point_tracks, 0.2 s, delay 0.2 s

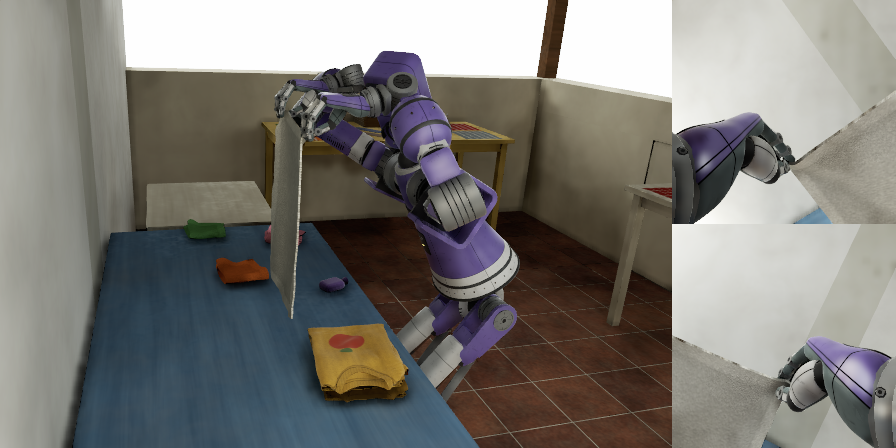R -132 -280 1551, -54 83 -9, -74 -53 -41, 0, tips 15 44 122, 23 57 125, 5 54 124, -13 52 122. L -58 -192 1304, -61 79 10, 75 52 41, 0, tips 13 -48 121, 25 -54 126, 5 -53 124, -13 -49 122. Base. Camera 1560, 5 -94 -32
0: (309.3, 76.5, 1.562)
1: (286.8, 116.7, 1.555)
2: (280.8, 112.0, 1.547)
3: (0.015, 0.044, 0.122)
4: (0.023, 0.057, 0.125)
5: (0.005, 0.054, 0.124)
6: (-0.013, 0.052, 0.122)
10: (342.3, 89.6, 1.292)
11: (311.9, 137.1, 1.308)
12: (304.8, 131.7, 1.300)
13: (0.013, -0.048, 0.121)
14: (0.025, -0.054, 0.126)
15: (0.005, -0.053, 0.124)
16: (-0.013, -0.049, 0.122)
base: (0.000, 0.000, 0.000)

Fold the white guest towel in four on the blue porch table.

0: (290.5, 88.3, 1.560)
1: (271.5, 130.7, 1.557)
2: (265.0, 126.7, 1.549)
3: (0.019, 0.066, 0.111)
4: (0.020, 0.041, 0.118)
5: (0.005, 0.049, 0.121)
6: (-0.013, 0.053, 0.122)
10: (319.8, 104.4, 1.289)
11: (294.2, 154.4, 1.310)
12: (286.5, 149.8, 1.302)
13: (0.018, -0.067, 0.112)
14: (0.020, -0.039, 0.119)
15: (0.005, -0.047, 0.121)
16: (-0.013, -0.050, 0.122)
